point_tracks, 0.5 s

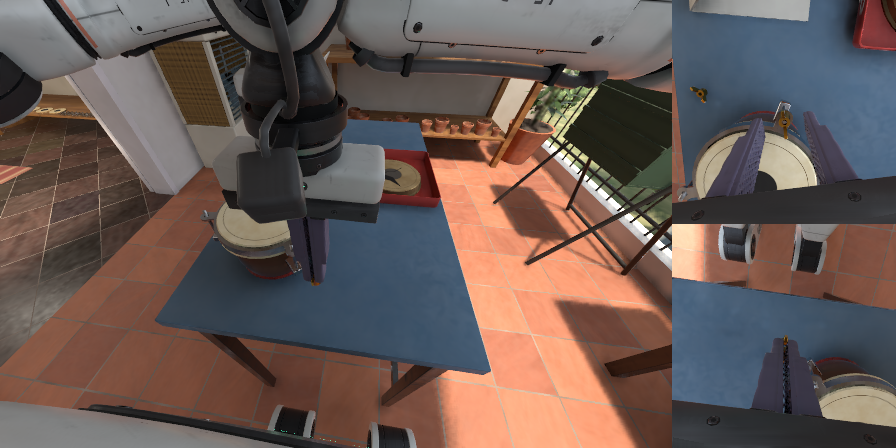R -28 59 292, 0 69 72, -99 -10 9, 3. L -86 -116 456, 0 69 72, 100 -6 6, 45. Base. Head 8 46. Camera 405, 0 -69 -72
0: (305.4, 196.9, 0.206)
1: (322.5, 269.6, 0.291)
2: (305.1, 267.4, 0.293)
10: (283.0, 102.3, 0.370)
11: (309.0, 165.3, 0.458)
12: (276.7, 166.8, 0.454)
base: (0.000, 0.000, 0.000)
head: (0.140, 0.803)

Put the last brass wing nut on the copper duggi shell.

0: (271.7, 129.4, 0.223)
1: (296.2, 216.5, 0.309)
2: (282.1, 215.1, 0.311)
10: (264.5, 78.3, 0.347)
11: (293.3, 145.2, 0.447)
12: (263.0, 155.4, 0.420)
